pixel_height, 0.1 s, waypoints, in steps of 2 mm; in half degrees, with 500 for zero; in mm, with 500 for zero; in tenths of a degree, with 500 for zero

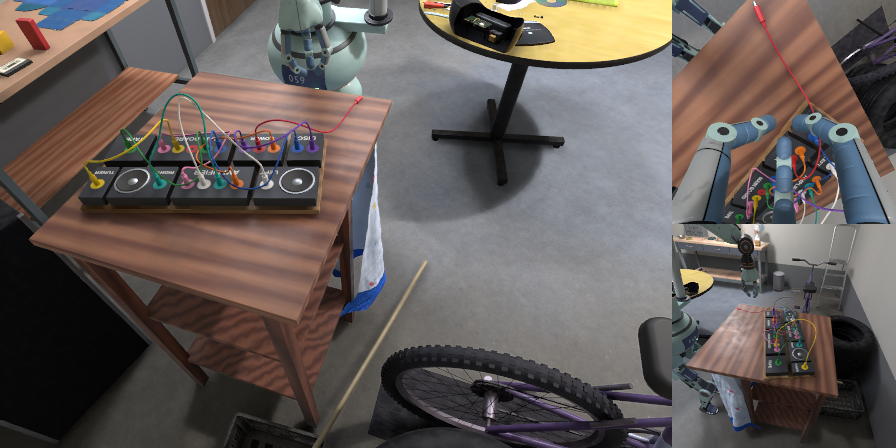R -77 445 804, 9 99 -5, 5 -5 -100, 21, tips 0 -19 146, 16 9 147, -16 9 147. Base. Camera 1478, -4 77 63, 100 5 0

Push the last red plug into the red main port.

R338071492519530500501t500500500i501500500m500500500 B500500500
